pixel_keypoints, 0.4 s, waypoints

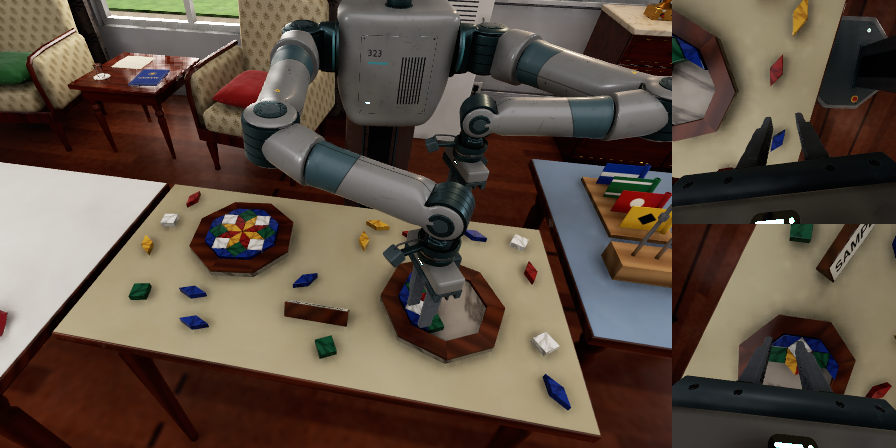R 165 170 743, -1 73 68, -25 -66 71, 41. L 287 -30 940, -1 73 69, -17 -68 72, 40. Base. Camera 695, 1 -73 -68

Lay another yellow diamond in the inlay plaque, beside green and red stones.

R493563497496642498490603498 L592422515581469513588492513 B500500500
